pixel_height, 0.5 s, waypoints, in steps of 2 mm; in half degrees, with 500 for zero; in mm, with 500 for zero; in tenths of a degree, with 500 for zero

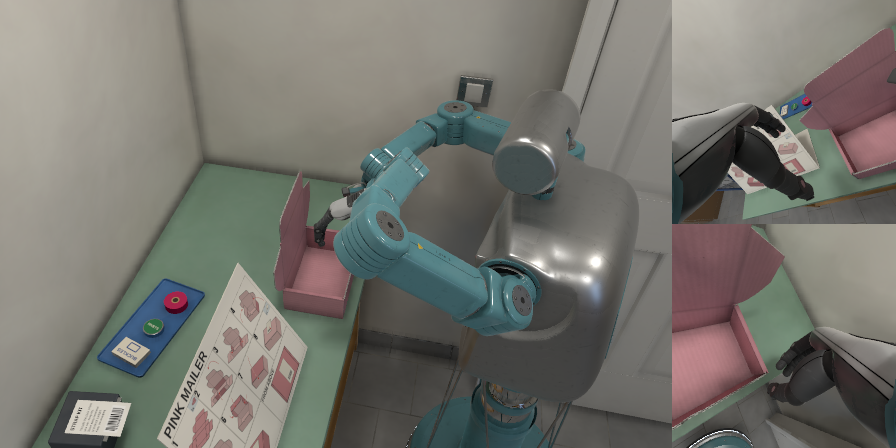R 87 1132 1224, 7 97 -25, -24 26 94, 23, tips 15 28 124, 21 66 125, 4 65 125. L 33 947 971, -4 100 -1, 100 4 5, 88, tips 16 5 124, 21 -98 125, 4 -98 125. Base. Camera 2085, 1 68 73, 100 -1 0

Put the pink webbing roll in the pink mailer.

R362220477500500500501t500500500i500500500m500500500 L344237569500500500499t500501500i500500500m500501500 B501602384
